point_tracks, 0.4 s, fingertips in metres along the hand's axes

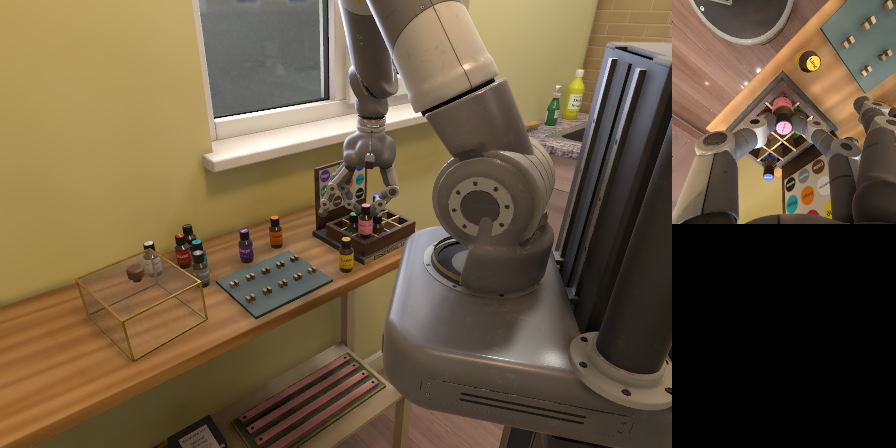R 68 -40 998, -3 89 46, -99 -8 9, 15, tips 0 -21 175, 30 94 176, 0 17 177, -30 96 176. Base. Camera 543, -1 -89 -45
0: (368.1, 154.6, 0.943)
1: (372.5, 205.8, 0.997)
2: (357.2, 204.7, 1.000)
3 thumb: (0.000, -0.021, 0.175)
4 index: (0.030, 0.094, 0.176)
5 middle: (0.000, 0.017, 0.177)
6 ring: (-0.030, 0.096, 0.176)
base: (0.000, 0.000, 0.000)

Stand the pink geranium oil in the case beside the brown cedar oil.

0: (367.9, 168.8, 0.957)
1: (368.9, 218.2, 1.012)
2: (360.0, 217.5, 1.013)
3 thumb: (0.000, -0.003, 0.168)
4 index: (0.030, 0.095, 0.176)
5 middle: (0.000, -0.009, 0.165)
